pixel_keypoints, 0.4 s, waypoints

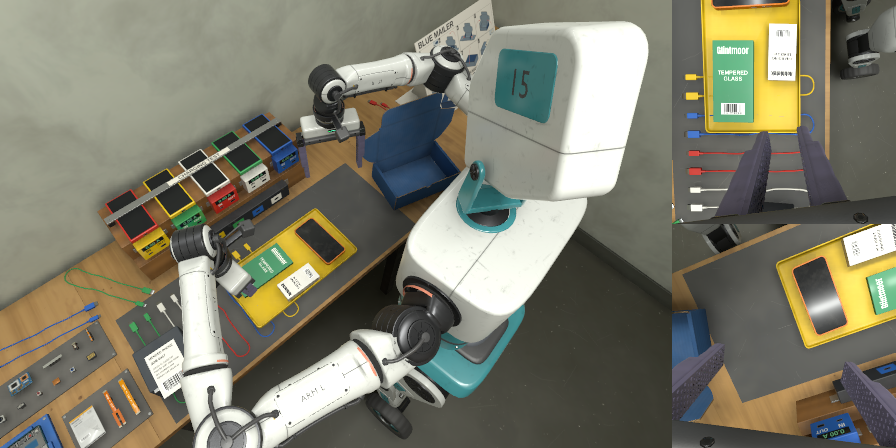R -7 -149 1023, 4 52 85, -98 20 -7, 126. L -205 139 891, 12 40 91, 75 56 -34, 29. Base. Camera 1049, -1 -52 -85

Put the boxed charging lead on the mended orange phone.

R495363500524405501470421500 L389565500416600500402580500 B508501636
